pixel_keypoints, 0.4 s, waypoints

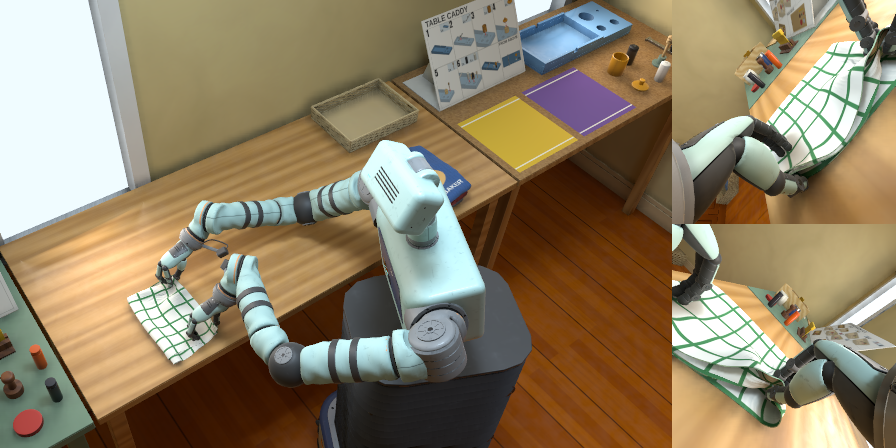R -422 146 1821, -27 76 59, -76 22 -62, 2, tips 14 26 106, 22 39 104, 4 42 106. L -321 258 1753, -11 70 70, 82 -34 47, 37, tips 13 -11 105, 18 -60 106, 4 -61 105. Base. Camera 1491, 6 -68 -73

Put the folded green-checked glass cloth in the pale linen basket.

R340532500336584499330585501t501522493i495491497m500494496 L366612500374655498359664502t500493500i500511500m500508500 B500500500
